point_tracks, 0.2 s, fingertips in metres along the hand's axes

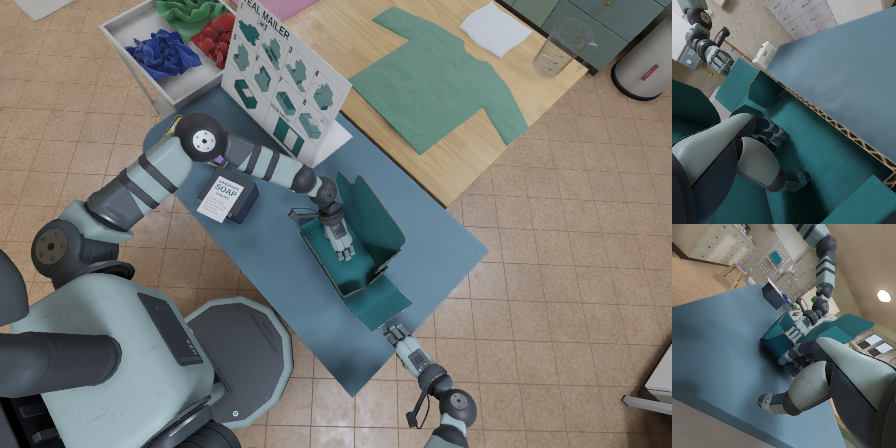R 139 290 848, -23 4 97, -49 -87 -8, 46, tips 13 10 104, 17 68 105, 3 69 105, -10 69 102. L -2 65 974, -5 33 94, -51 -82 26, 49, tips 13 -9 104, 17 -70 105, 4 -70 105, -11 -70 102. Base. Camera 1814, 6 -33 -94
0: (415.5, 360.2, 0.731)
1: (399.2, 355.0, 0.850)
2: (386.3, 331.9, 0.845)
3 thumb: (0.013, 0.010, 0.104)
4 index: (0.017, 0.068, 0.105)
5 middle: (0.003, 0.069, 0.105)
6 ring: (-0.010, 0.069, 0.102)
10: (336.6, 233.5, 0.861)
11: (328.1, 236.2, 0.983)
12: (340.8, 257.0, 0.966)
13 thumb: (0.013, -0.009, 0.104)
14 index: (0.017, -0.070, 0.105)
15 middle: (0.004, -0.070, 0.105)
16 ring: (-0.011, -0.070, 0.102)
base: (0.000, 0.000, 0.000)

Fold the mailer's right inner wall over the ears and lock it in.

0: (415.5, 359.4, 0.733)
1: (399.3, 354.2, 0.853)
2: (386.5, 331.3, 0.848)
5 middle: (0.003, 0.068, 0.105)
6 ring: (-0.010, 0.068, 0.102)
10: (335.9, 235.2, 0.873)
11: (326.3, 236.5, 0.995)
12: (339.2, 257.8, 0.979)
13 thumb: (0.013, -0.008, 0.104)
14 index: (0.017, -0.072, 0.106)
15 middle: (0.004, -0.070, 0.107)
16 ring: (-0.010, -0.070, 0.102)
